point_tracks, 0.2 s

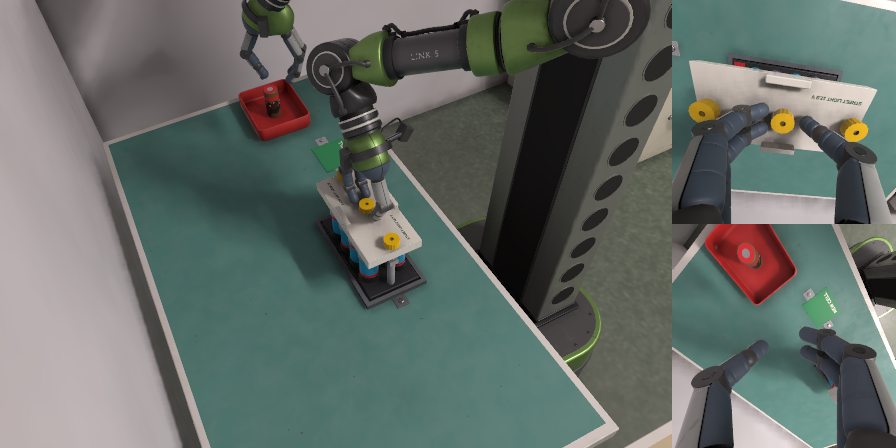R -111 -286 1108, 6 64 77, 99 5 -12, 34, tips 0 -26 145, 12 25 147, -12 25 147. L 52 -35 971, 6 65 76, 48 65 -59, 33, tips 0 26 145, 12 -25 147, -12 -25 147. Base. Camera 1557, -6 -64 -76
0: (266.4, 12.1, 1.016)
1: (261.9, 70.3, 1.112)
2: (290.0, 70.9, 1.105)
3: (0.000, -0.026, 0.145)
4: (0.012, 0.025, 0.147)
5: (-0.012, 0.025, 0.147)
10: (365.1, 147.6, 0.880)
11: (375.1, 212.2, 0.956)
12: (358.4, 191.8, 0.987)
13: (0.000, 0.026, 0.145)
14: (0.012, -0.025, 0.147)
15: (-0.012, -0.025, 0.147)
base: (0.000, 0.000, 0.000)

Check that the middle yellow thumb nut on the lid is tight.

0: (266.3, 12.1, 1.017)
1: (261.8, 70.3, 1.112)
2: (289.8, 70.9, 1.105)
3: (0.000, -0.026, 0.146)
10: (365.1, 148.7, 0.882)
11: (375.0, 213.2, 0.957)
12: (358.3, 192.5, 0.989)
15: (-0.012, -0.026, 0.147)
